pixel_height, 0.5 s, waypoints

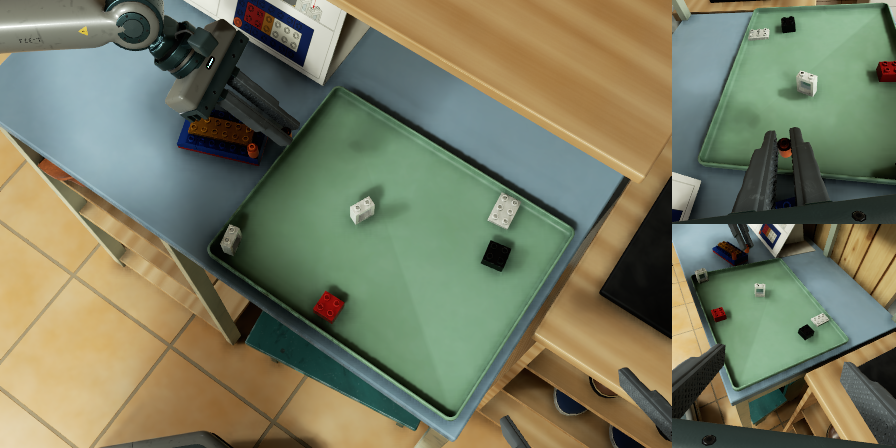R 232 896 123, -28 65 71, 93 0 36, 128. L -90 1048 526, 68 68 -28, -38 0 -92, 14. Camera 1140, -2 94 35, 100 2 0

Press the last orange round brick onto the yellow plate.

R569406244 L259114058500484501486
